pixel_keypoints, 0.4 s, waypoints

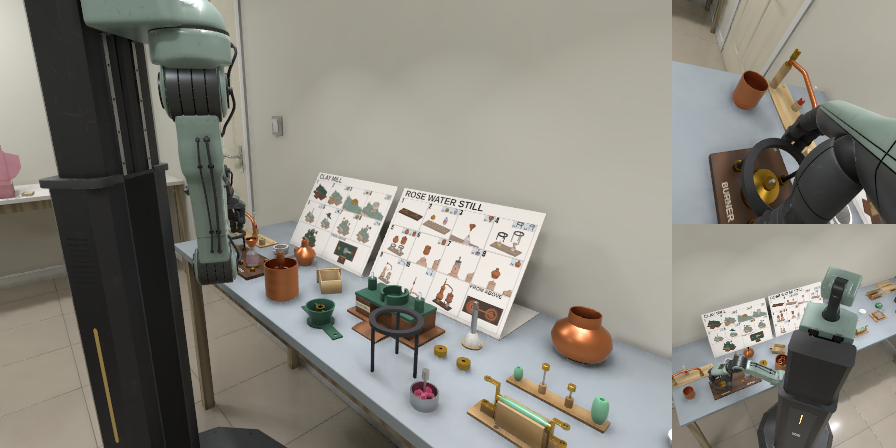R -369 33 1370, 2 96 28, 12 -28 95, 96, tips 20 0 149, 30 115 150, 8 115 150, -13 51 67. Base. Camera 486, -1 -96 -27

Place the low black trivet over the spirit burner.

R391463501389520505399507496t501531499i498483501m500486499r500500500 B500500500
